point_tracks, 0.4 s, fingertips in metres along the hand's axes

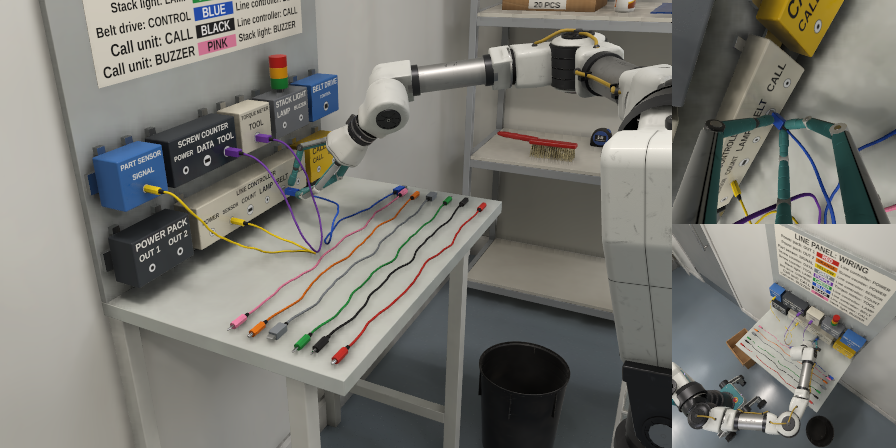R -77 -71 1436, -60 52 61, 62 78 -5, 15, tips 0 -24 199, 8 4 197, -7 4 197. Base. Camera 584, -4 -91 -41
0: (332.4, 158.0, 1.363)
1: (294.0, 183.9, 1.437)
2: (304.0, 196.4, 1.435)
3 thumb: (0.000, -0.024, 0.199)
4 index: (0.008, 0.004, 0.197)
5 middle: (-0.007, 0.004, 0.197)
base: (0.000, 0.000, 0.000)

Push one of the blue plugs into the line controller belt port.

0: (325.9, 154.4, 1.368)
1: (288.8, 181.4, 1.442)
2: (295.5, 190.4, 1.441)
4 index: (-0.005, 0.000, 0.193)
5 middle: (0.005, 0.000, 0.193)
